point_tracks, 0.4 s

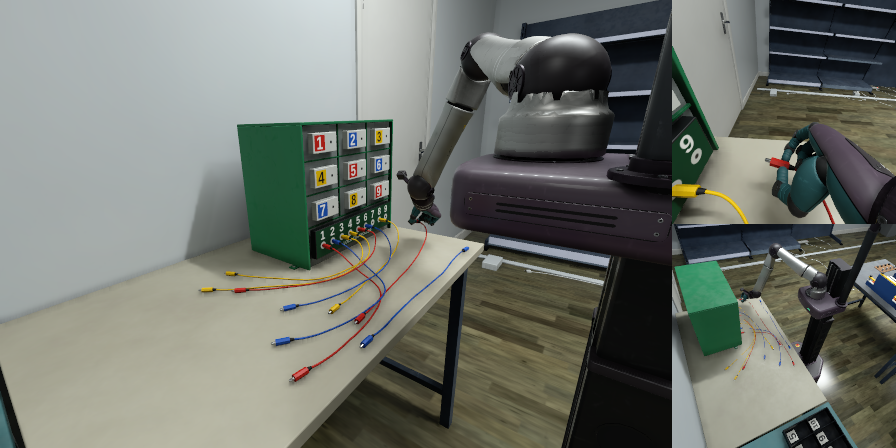R 285 -1 1138, -23 69 69, 83 -23 51, 1, tips 19 34 106, 20 57 108, 7 45 63, -10 43 56, -22 42 51. Base. Camera 418, -3 -95 -31
0: (430.0, 197.5, 1.056)
1: (413.2, 223.4, 1.133)
2: (417.4, 222.0, 1.144)
3: (0.019, 0.034, 0.106)
4: (0.020, 0.057, 0.108)
5: (0.007, 0.045, 0.063)
6: (-0.010, 0.043, 0.056)
7: (-0.022, 0.042, 0.051)
base: (0.000, 0.000, 0.000)

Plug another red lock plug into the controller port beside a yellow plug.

0: (415.1, 195.3, 1.115)
1: (397.9, 220.9, 1.182)
2: (400.8, 219.4, 1.196)
3: (0.019, 0.043, 0.102)
4: (0.021, 0.048, 0.103)
7: (-0.021, 0.041, 0.051)
